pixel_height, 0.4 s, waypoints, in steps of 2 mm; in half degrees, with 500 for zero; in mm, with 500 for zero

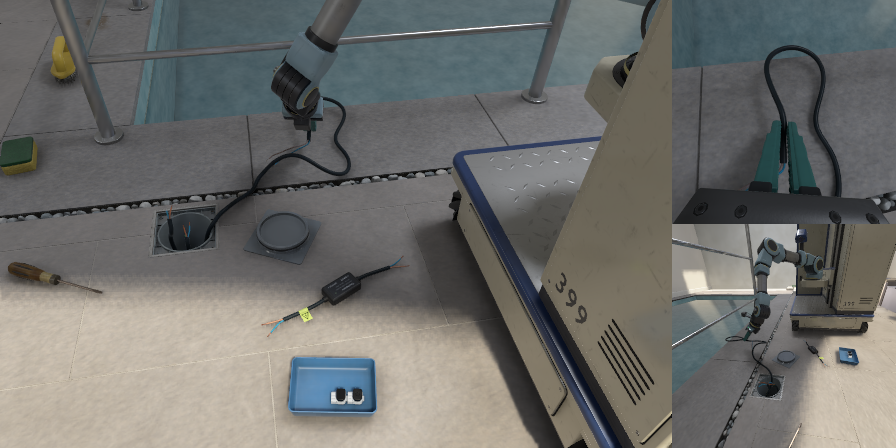R -59 694 1008, 5 79 61, 100 -1 -8, 8. Camera 759, 0 71 71, 100 0 0

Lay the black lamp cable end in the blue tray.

R305084099485544506492
